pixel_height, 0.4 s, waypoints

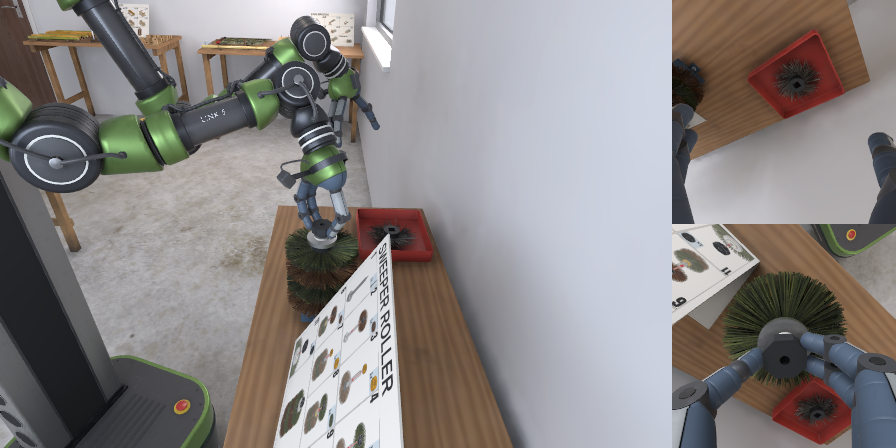R -13 390 603, 0 100 1, -69 -1 73, 31, tips 0 -25 145, 12 23 146, -12 24 146. L 59 328 908, 29 93 -24, 63 0 78, 126, tips 0 84 140, 12 -83 141, -12 -83 141. Base. Camera 601, 2 54 84, 100 -3 0

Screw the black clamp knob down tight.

R322224211499583500485t500506499i500496499m500493498 L356134273t500500500i500500500m500500500 B500500500
